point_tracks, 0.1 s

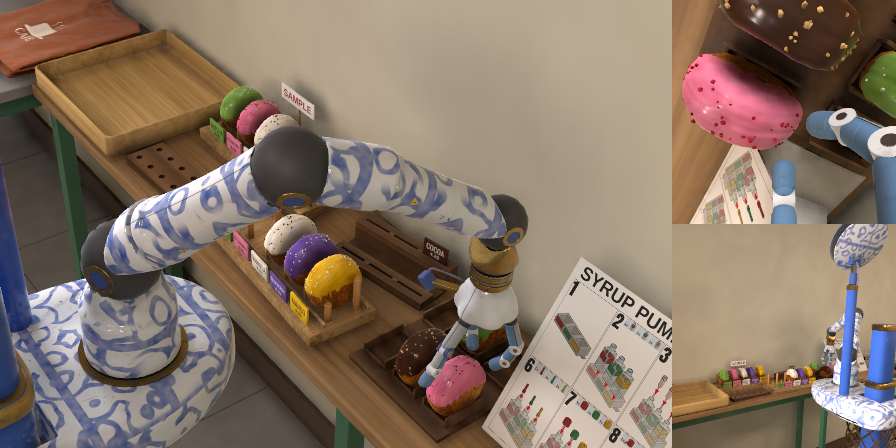R 210 196 1515, -4 79 61, 81 -34 49, 87, tips 0 -102 137, 23 13 146, -23 13 146. Base. Camera 1170, 3 -79 -61
0: (486.6, 294.4, 1.442)
1: (449.2, 369.6, 1.489)
2: (502.6, 340.5, 1.542)
3: (0.000, -0.102, 0.137)
4: (0.023, 0.013, 0.146)
5: (-0.023, 0.013, 0.146)
base: (0.000, 0.000, 0.000)

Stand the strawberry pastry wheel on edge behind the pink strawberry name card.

0: (483.6, 307.6, 1.457)
1: (447.6, 381.9, 1.505)
2: (500.6, 352.2, 1.557)
3: (0.000, -0.102, 0.136)
